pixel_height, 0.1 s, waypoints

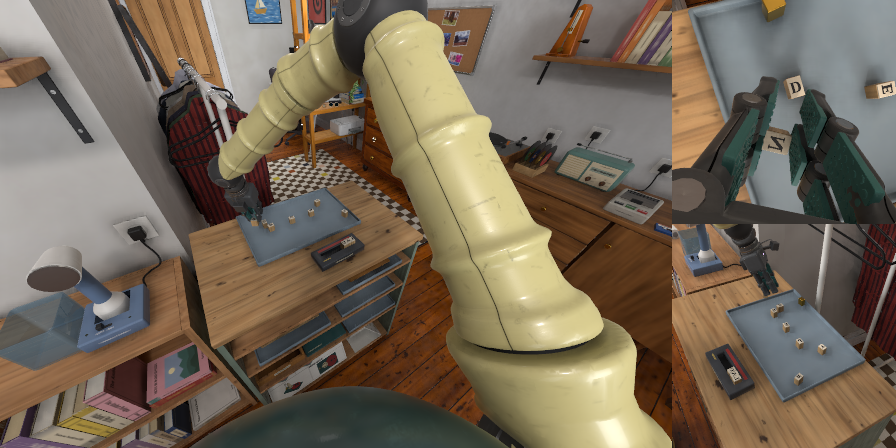R -287 510 644, 1 92 39, 100 0 -1, 21. Camera 612, 0 66 75, 100 0 0

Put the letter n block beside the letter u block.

R276215114501427496479
